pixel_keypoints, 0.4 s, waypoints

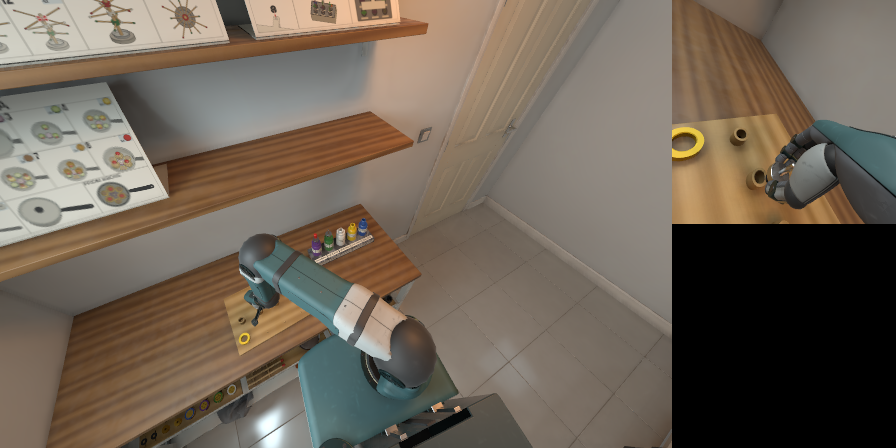R -343 357 982, 0 65 76, -85 -40 34, 25, tips 15 27 124, 21 67 125, 4 67 125. Base. Camera 1059, 0 -65 -76

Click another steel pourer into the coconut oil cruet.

R431579502439601503435595501t501513496i499490498m500495499 B500500500
